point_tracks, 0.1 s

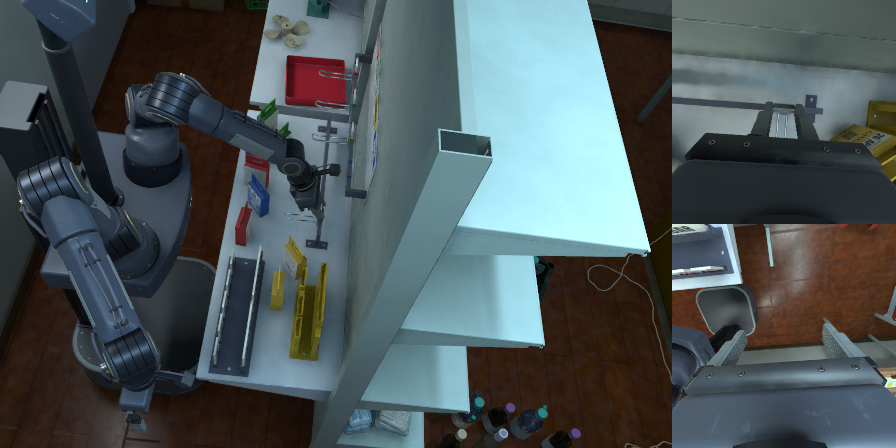R -366 332 1184, -13 54 83, -6 83 -55, 110. L -42 -40 1636, 30 54 79, -7 83 -55, 31. Base. Camera 1436, 13 -54 -83
0: (138.1, 373.7, 1.084)
1: (154.0, 362.0, 1.219)
2: (138.3, 428.2, 1.148)
10: (304.3, 181.5, 1.542)
11: (318.5, 215.9, 1.622)
12: (320.0, 200.3, 1.650)
base: (0.000, 0.000, 0.000)

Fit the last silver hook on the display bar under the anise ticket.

0: (137.9, 373.5, 1.084)
1: (153.9, 362.0, 1.219)
2: (138.2, 428.1, 1.148)
10: (305.2, 173.9, 1.515)
11: (319.8, 208.5, 1.596)
12: (321.2, 194.3, 1.622)
